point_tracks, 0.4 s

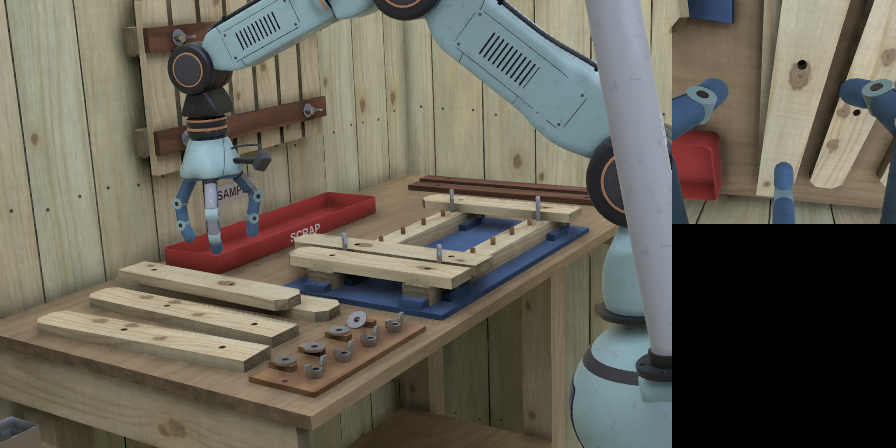R -176 16 1499, 8 97 24, -84 19 -50, 92, tips 0 -54 147, 47 27 147, -47 27 147. Base. Camera 467, -6 -97 -24
0: (209.7, 155.4, 1.470)
1: (251.2, 226.7, 1.527)
2: (184.0, 241.4, 1.471)
3: (0.000, -0.054, 0.147)
4: (0.047, 0.027, 0.147)
5: (-0.047, 0.027, 0.147)
base: (0.000, 0.000, 0.000)

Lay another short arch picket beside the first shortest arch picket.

0: (185.1, 178.8, 1.479)
1: (219.6, 246.8, 1.551)
2: (166.4, 266.4, 1.466)
